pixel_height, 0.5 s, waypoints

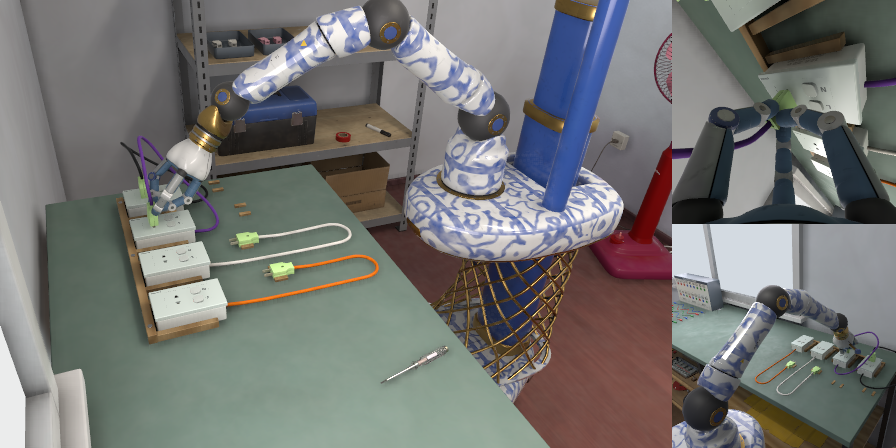R -319 610 984, -54 77 -34, 78 31 -55, 6, tips 0 -15 146, -1 0 138, -15 8 146. Base. Camera 686, 3 54 84, 100 -5 0

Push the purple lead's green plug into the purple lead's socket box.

R159215056501500499498t500520488i491495493m527485482 B500500500
